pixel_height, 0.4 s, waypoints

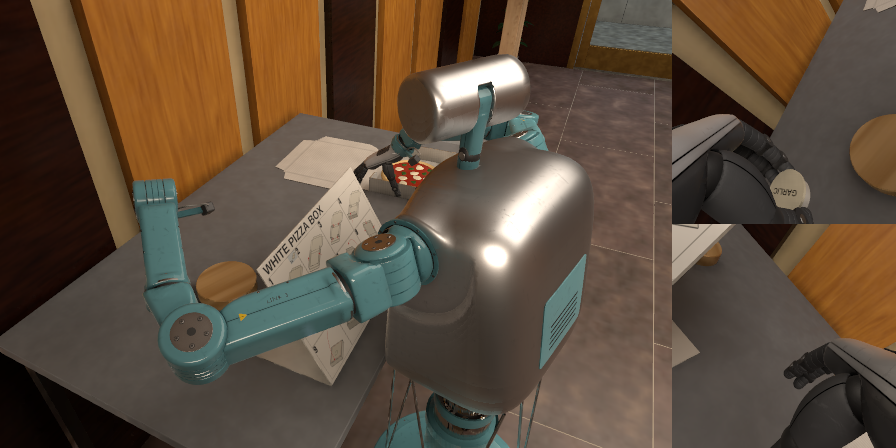R 102 753 1191, 0 100 0, -96 0 29, 96, tips 15 -12 123, 22 106 124, 4 106 126. L -357 661 814, -1 100 0, 53 0 -85, 32, tips 15 -24 124, 21 -71 125, 4 -72 125. Base. Camera 885, -1 59 81, 100 2 0

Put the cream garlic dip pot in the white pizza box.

R376188133t500500500i500500501m500500500 L199220280500535500485t500490498i500508498m500502499 B500500500
